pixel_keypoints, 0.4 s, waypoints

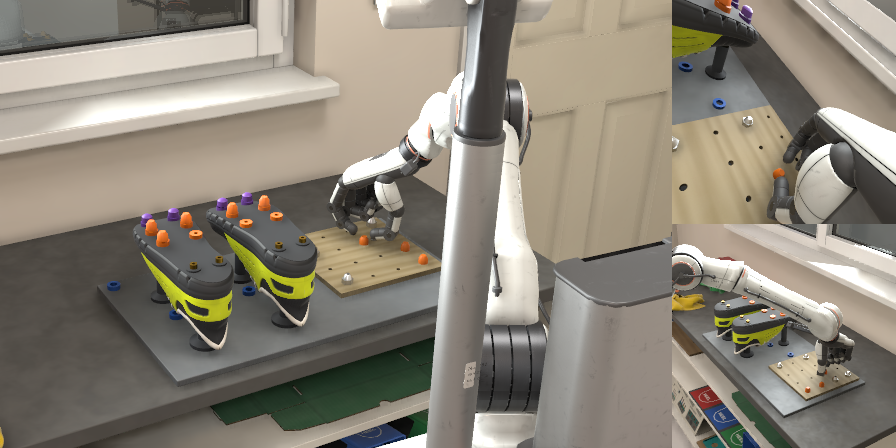R 54 25 2123, -5 90 43, -88 -24 41, 12, tips 24 43 154, 25 91 157, 9 62 105, -14 57 94, -31 55 85. Base. Camera 981, 4 -90 -44

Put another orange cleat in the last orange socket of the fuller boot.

R530434501534523502522519501t500500500i500500500m500500500r500500500l501500499 B500500500
